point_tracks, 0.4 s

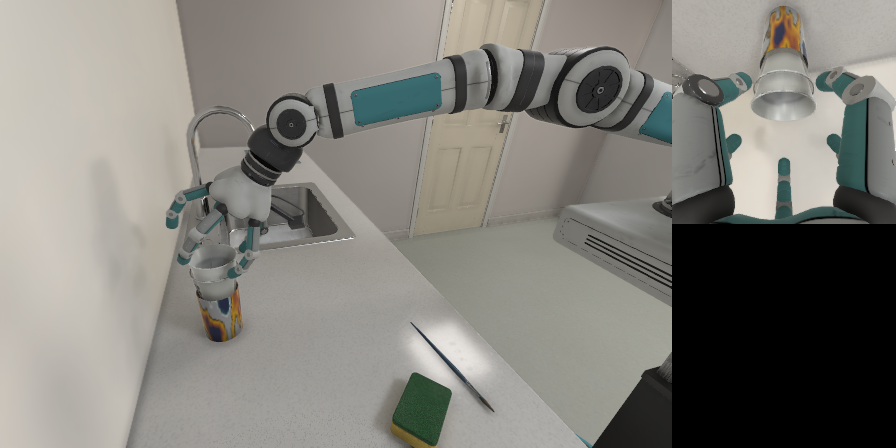R -214 31 529, -61 72 33, -61 -16 -77, 118, tips 0 -67 147, 64 -21 146, 39 54 147, -39 54 147, -63 -21 146. Camera 472, 3 -89 -45
0: (246.3, 188.1, 0.490)
1: (244.2, 245.4, 0.582)
2: (169.2, 235.9, 0.475)
3: (0.000, -0.067, 0.147)
4: (0.064, -0.021, 0.146)
5: (0.039, 0.054, 0.147)
6: (-0.039, 0.054, 0.147)
7: (-0.063, -0.021, 0.146)

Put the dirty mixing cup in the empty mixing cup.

0: (259.4, 141.9, 0.458)
1: (255.2, 210.3, 0.551)
2: (177.2, 191.7, 0.444)
6: (-0.039, 0.055, 0.147)
7: (-0.063, -0.020, 0.147)
